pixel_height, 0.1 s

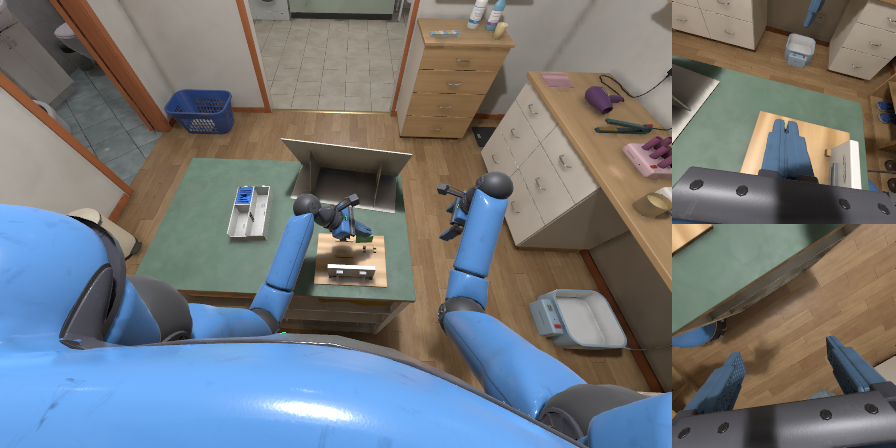R 366 674 411, -6 99 14, 39 -11 91, 94. L 95 673 378, 77 64 3, 4 0 -100, 3. Base. Camera 790, 0 85 52, 100 0 0

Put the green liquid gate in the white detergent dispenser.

R447222116 L354225126499488500497 B500500500
